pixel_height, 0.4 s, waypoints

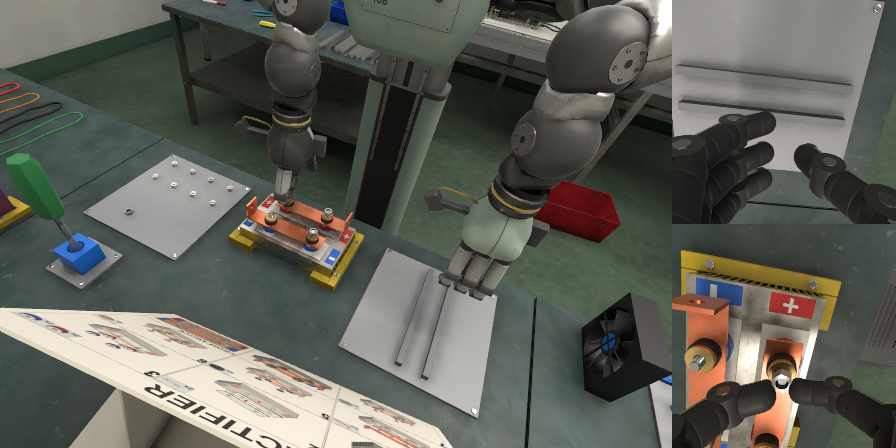R -34 433 487, 1 100 0, 19 0 98, 7, tips 0 -14 128, 23 91 139, 0 11 131, -23 91 139. L 240 398 303, -1 100 1, 40 0 92, 13, tips 0 16 145, 23 -15 146, 0 -15 147, -23 -15 147. Base. Camera 517, 9 72 69, 99 -12 0

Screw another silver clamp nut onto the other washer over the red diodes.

R289194081500512500493t500501500i500505496m500497499r500504496 L462273119500500500501t500501500i500500500m500500500r500500500 B500500500
